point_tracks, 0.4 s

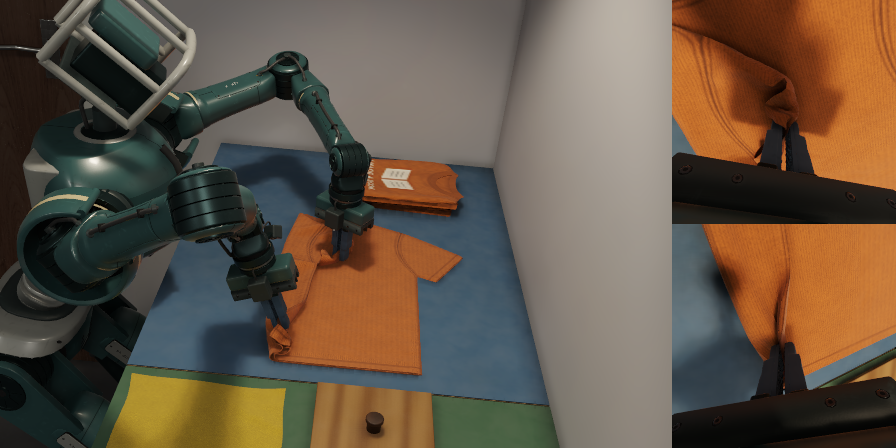R -96 169 1400, 28 84 47, 96 -21 -20, 4. L 10 58 1627, -8 85 51, 81 36 -47, 6. Base. Camera 1708, 8 -85 -51
0: (257.3, 264.3, 1.344)
1: (272.9, 321.7, 1.403)
2: (286.1, 319.1, 1.398)
10: (344.6, 200.0, 1.565)
11: (345.0, 254.1, 1.621)
12: (334.5, 249.2, 1.633)
base: (0.000, 0.000, 0.000)

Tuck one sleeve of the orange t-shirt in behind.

0: (257.3, 264.3, 1.344)
1: (272.2, 321.8, 1.403)
2: (286.9, 318.9, 1.398)
10: (346.0, 200.4, 1.564)
11: (346.7, 254.6, 1.619)
12: (335.5, 249.5, 1.633)
